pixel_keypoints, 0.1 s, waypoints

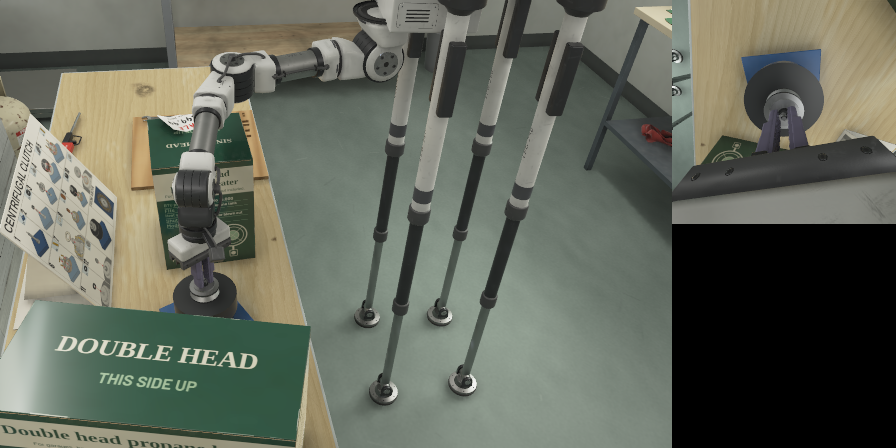R -264 109 1245, -6 77 64, -70 42 -57, 12. Base. Camera 1035, 6 -77 -64

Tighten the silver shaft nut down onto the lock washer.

R363511499372578494362579506 B500500500
